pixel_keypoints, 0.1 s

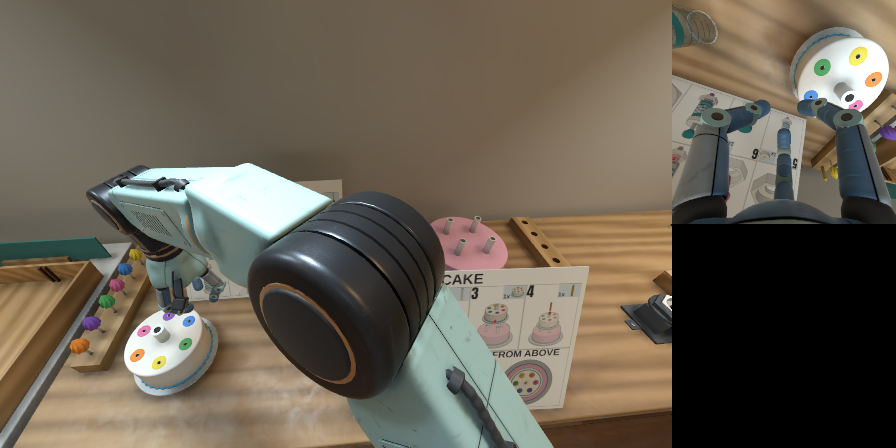R -275 145 549, 0 71 71, -100 -4 4, 37, tips 0 -26 146, 23 13 147, -23 13 147. Base. Head -6 42. Camera 1445, 0 -74 -67

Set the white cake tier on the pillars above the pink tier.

R311569478355622484323626470t500500500i501500500m500500500
